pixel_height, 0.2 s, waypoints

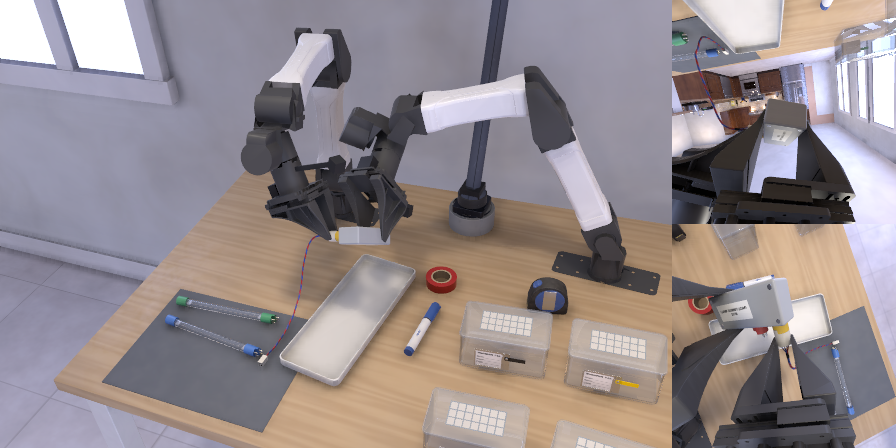R -73 742 975, 29 86 -42, -56 -20 -80, 18. L 5 770 991, -35 38 -86, 81 -33 -48, 44. Camera 947, -5 60 80, 100 8 0

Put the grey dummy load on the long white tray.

R330231205500500500515 L374235177500500500490
